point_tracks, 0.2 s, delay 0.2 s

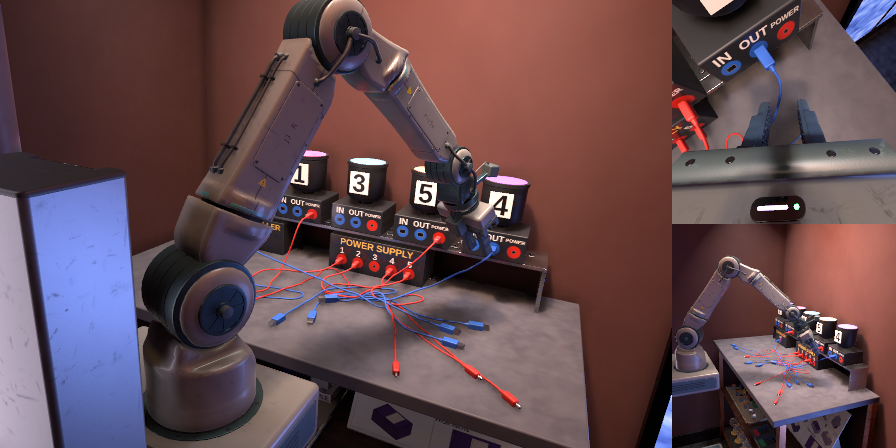R 302 48 1010, 42 70 57, 57 28 -77, 30. Base. Camera 502, 6 -95 -30
0: (462.5, 204.3, 0.941)
1: (468.6, 241.9, 1.029)
2: (487.5, 249.4, 0.990)
base: (0.000, 0.000, 0.000)

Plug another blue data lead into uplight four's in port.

0: (439.5, 213.4, 0.958)
1: (460.6, 254.7, 1.021)
2: (470.3, 263.5, 0.974)
